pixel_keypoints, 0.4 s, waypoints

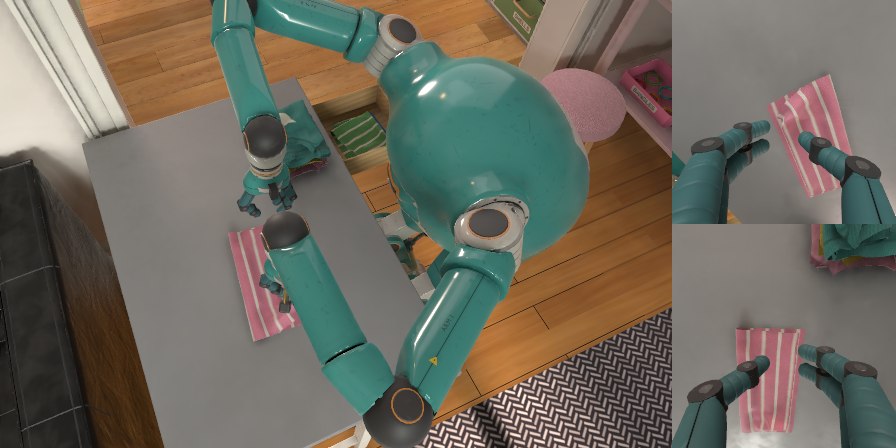R -143 -34 1102, -9 49 87, 91 -31 27, 30, tips 0 -24 145, 12 23 146, -12 23 146. L -80 132 1004, -2 49 87, -99 -12 5, 31, tips 0 24 145, 12 -23 146, -12 -23 147. Base. Camera 1740, 2 -50 -87

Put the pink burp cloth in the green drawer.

R406443491401503487421479495t500500500i500501500m500501500 L454554511444601503471587516t500501500i500499500m500500500 B500500500
